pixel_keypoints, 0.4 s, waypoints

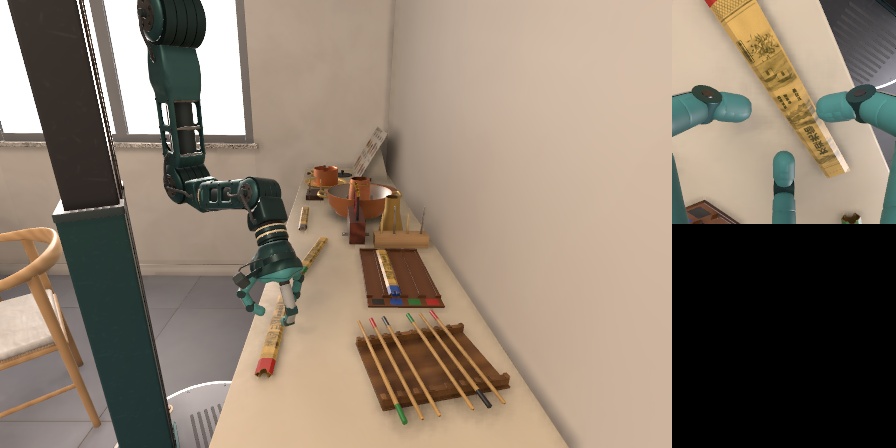R -115 181 710, -1 94 35, -49 -31 81, 53, tips 0 -35 139, 30 17 139, -30 17 140. Base. Camera 460, 1 -94 -35

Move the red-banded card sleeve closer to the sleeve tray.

R440579522451673518437641523t500501500i500500500m500500500 B500500500
